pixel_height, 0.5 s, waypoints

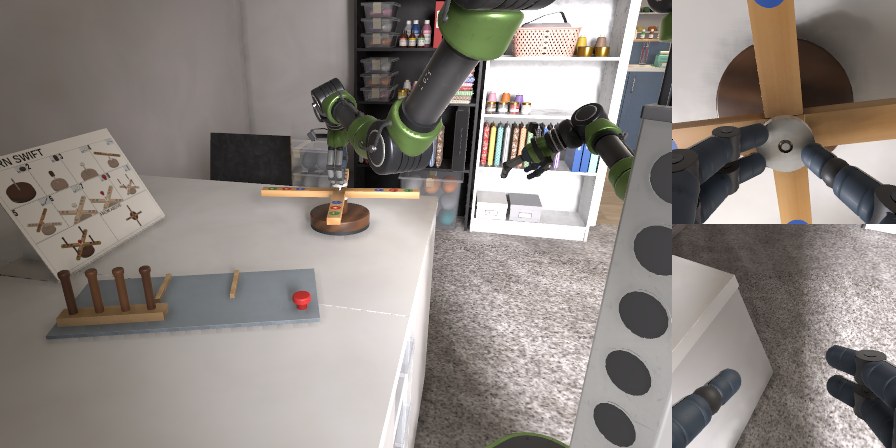R 499 365 1277, -17 71 69, 97 0 24, 59, tips 0 -39 145, 12 37 146, -12 37 146. L 5 369 1271, 1 100 0, 28 0 96, 23, tips 0 21 145, 12 -19 147, -12 -20 147. Base. Camera 511, 0 37 93, 100 1 0

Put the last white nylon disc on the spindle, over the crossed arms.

R517172146500500500501t500500500i500500500m500500500 L338179132500500500485t500486495i500512496m500511496 B500500500
